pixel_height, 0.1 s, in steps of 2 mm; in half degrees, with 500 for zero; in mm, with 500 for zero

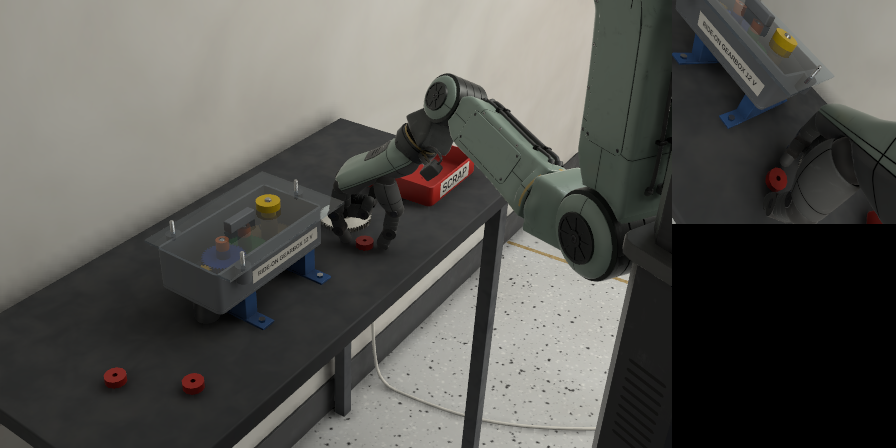R 41 707 1102, 0 100 1, -96 0 29, 24, tips 20 26 149, 20 86 150, 8 53 87, -13 49 78. Camera 1528, 0 53 85, 100 0 0

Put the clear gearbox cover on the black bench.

R363227417500500500499t500500500i500500500m500500502r500499502
